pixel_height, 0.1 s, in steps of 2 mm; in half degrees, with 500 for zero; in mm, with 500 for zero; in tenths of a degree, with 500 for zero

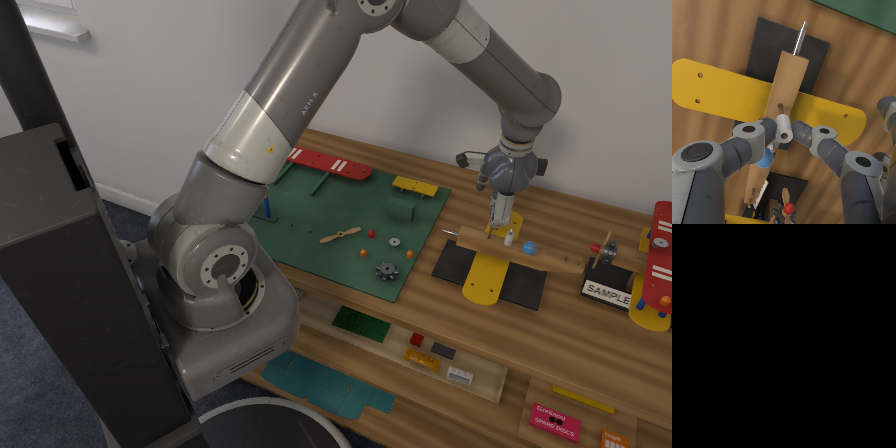R 325 698 791, 1 100 6, 20 -6 98, 10, tips 0 -18 176, 30 95 176, 0 15 178, -30 104 173. Base. Camera 1636, -1 67 74, 100 2 0

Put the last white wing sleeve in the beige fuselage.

R495215468500500500490t500509496i500500500m500485494r500504497
